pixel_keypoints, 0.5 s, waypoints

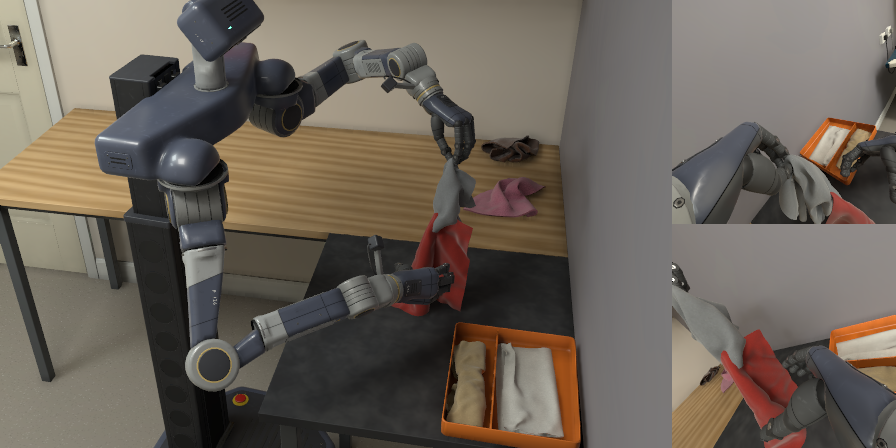R 187 94 1640, 16 -18 97, 99 6 -15, 88, tips 15 -5 125, 21 97 126, 4 98 126, -12 98 122, -27 95 107. L 247 -138 1619, 10 96 24, -72 -10 69, 0, tips 15 -45 121, 21 -57 125, 5 -55 124, -12 -51 121, -28 -53 110. Base. Camera 1129, -1 -84 -54

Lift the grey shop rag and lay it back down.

R584569518567545516611551516t500506499i500494499m500492500r500491500l500497501 L611317500t502486494i499512495m500505498r500500500 B500500500
